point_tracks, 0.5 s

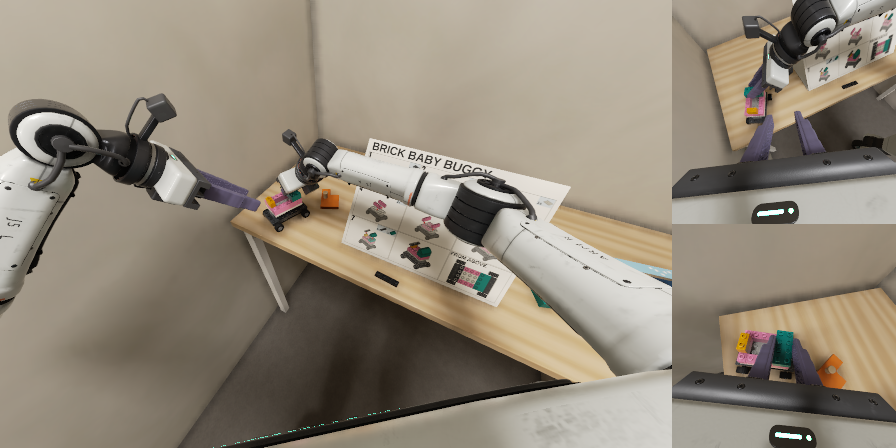R -140 -108 691, -43 10 90, 78 -47 42, 30. L -188 -53 472, 46 18 87, 69 54 -48, 39. Base. Head -9 48. Camera 540, 0 -67 -74
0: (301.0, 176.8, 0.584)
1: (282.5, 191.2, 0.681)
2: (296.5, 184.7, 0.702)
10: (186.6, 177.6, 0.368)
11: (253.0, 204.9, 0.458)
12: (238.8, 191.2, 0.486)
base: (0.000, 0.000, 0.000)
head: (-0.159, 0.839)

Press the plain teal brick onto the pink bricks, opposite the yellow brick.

0: (302.1, 181.6, 0.597)
1: (286.1, 195.5, 0.697)
2: (297.1, 190.2, 0.714)
10: (187.2, 177.5, 0.370)
11: (253.1, 204.7, 0.460)
12: (239.0, 191.2, 0.489)
